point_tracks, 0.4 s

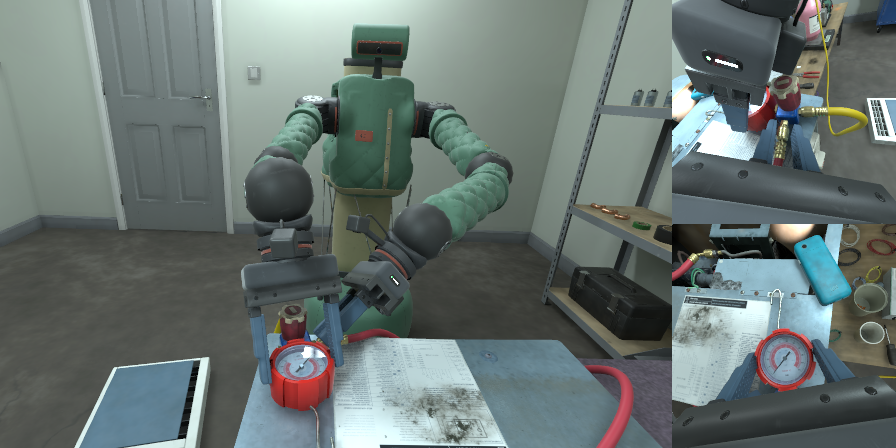R -40 163 421, 15 97 -16, -93 9 -34, 75. L -13 150 494, -70 66 -27, -28 10 96, 21. Camera 336, 4 -94 -34
0: (287.4, 260.5, 0.440)
1: (338.7, 353.4, 0.437)
2: (260.3, 371.5, 0.404)
10: (383.1, 271.0, 0.527)
11: (321.6, 329.1, 0.514)
12: (329.2, 334.9, 0.474)

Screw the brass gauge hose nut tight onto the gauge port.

0: (288.4, 260.3, 0.440)
1: (335.6, 354.4, 0.435)
2: (265.2, 370.3, 0.406)
10: (391.2, 274.5, 0.501)
11: (324.3, 329.5, 0.500)
12: (328.4, 336.8, 0.480)
